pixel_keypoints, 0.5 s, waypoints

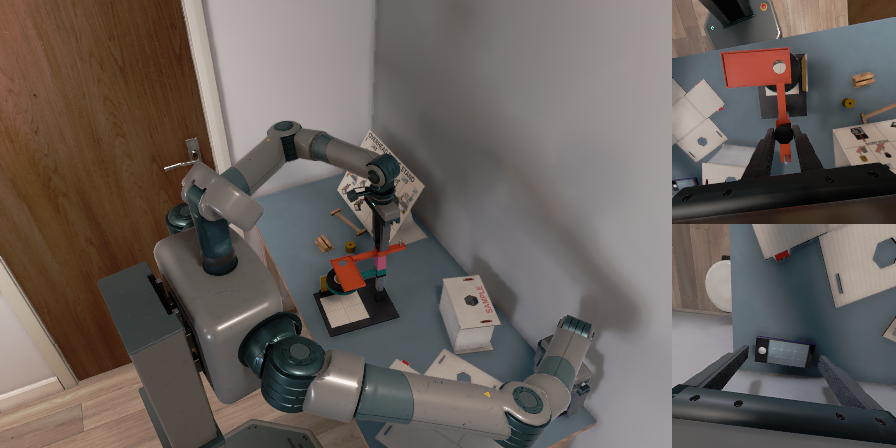R 586 441 1411, 11 72 69, -37 -61 70, 128. L 131 53 1536, 4 74 67, -39 -60 69, 33. Base. Camera 1317, -2 -75 -66

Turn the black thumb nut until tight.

R724708500 L544479500542518498545533502 B500500500
